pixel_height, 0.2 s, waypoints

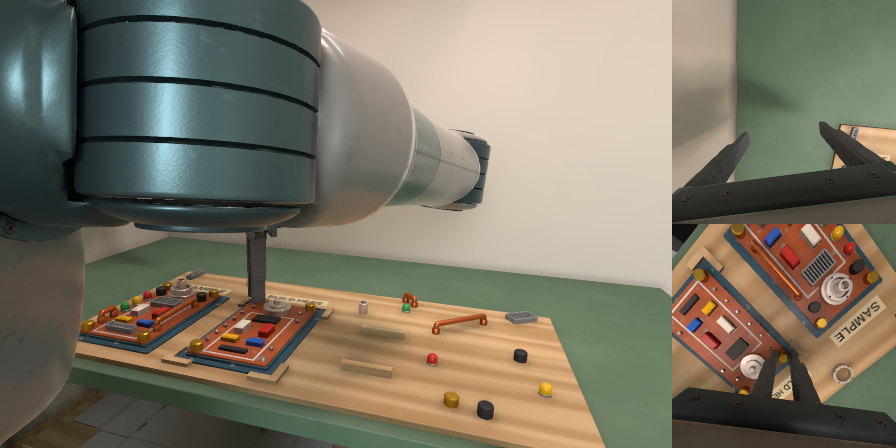R -139 291 768, 0 100 0, -36 0 93, 23. L -475 216 1013, 0 100 0, 100 0 -5, 128. Base. Camera 328, 1 20 98, 100 -3 0

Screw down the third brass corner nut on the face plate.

R256292037500429500500 L130221112 B500500500
